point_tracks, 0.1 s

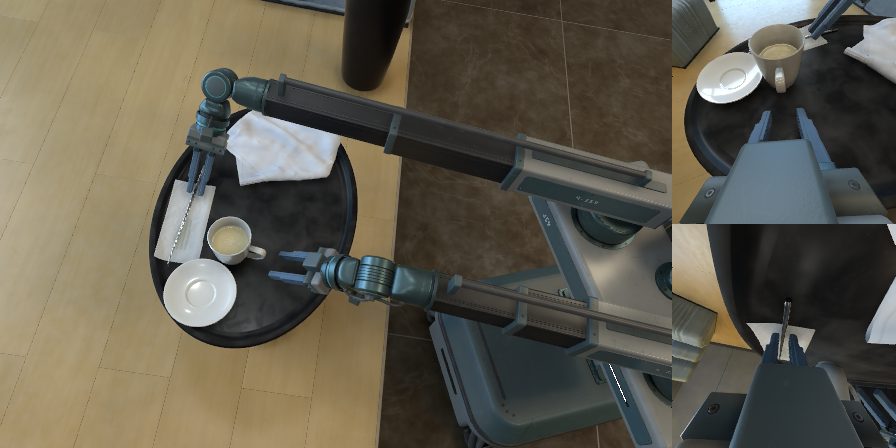R -311 -79 1200, -31 87 38, 95 29 13, 14. L -114 85 1110, -77 -4 63, 40 -81 44, 36. Camera 1745, 10 -43 -90
0: (207.1, 137.3, 1.154)
1: (187.6, 185.3, 1.198)
2: (202.5, 189.7, 1.202)
10: (323.7, 269.8, 1.034)
11: (285.4, 253.1, 1.122)
12: (273.3, 276.2, 1.098)

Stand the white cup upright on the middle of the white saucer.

0: (207.9, 135.2, 1.155)
1: (187.9, 183.6, 1.196)
2: (202.8, 188.1, 1.200)
10: (320.8, 268.7, 1.034)
11: (282.7, 252.1, 1.123)
12: (270.5, 275.2, 1.098)
